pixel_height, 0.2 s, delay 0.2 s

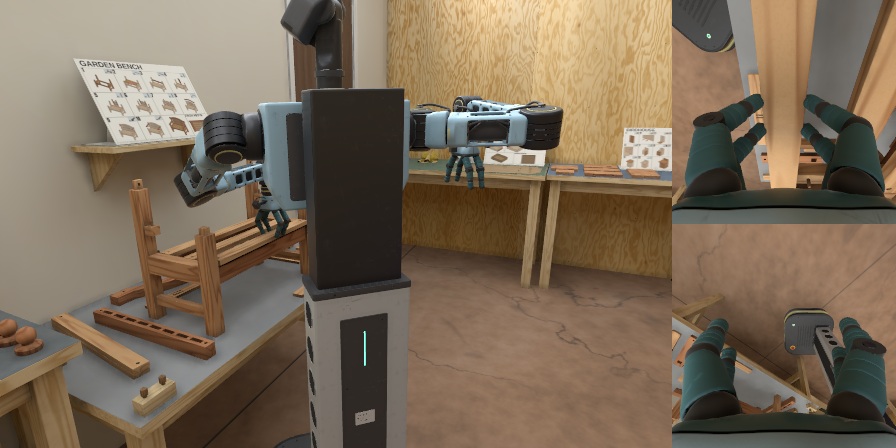R 389 238 1298, 0 100 0, 28 0 -96, 112, tips 19 -66 131, 19 66 131, -19 66 131, -19 -66 131. L -228 418 1404, 1 100 -1, -88 1 47, 38, tips 19 27 130, 19 -28 131, -19 -28 131, -19 27 130. Base. Camera 648, -1 27 96, 100 3 0

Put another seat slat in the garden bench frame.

R463180411500500500500t500500500i500500500m500500500r500500500 L272234219500500500485t500477492i500538481m500538482r500463483 B500500500
